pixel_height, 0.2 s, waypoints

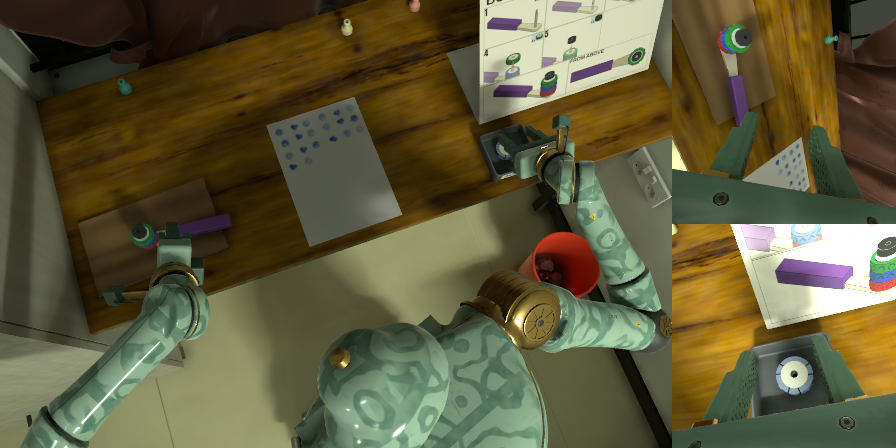R 374 1131 514, -25 65 72, 95 1 32, 50. L -274 965 246, -27 71 65, 15 -64 75, 45. Base. Camera 1223, 0 96 28, 100 0 0

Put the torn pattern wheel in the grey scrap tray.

R524128139500500500500 L170242258 B500500500
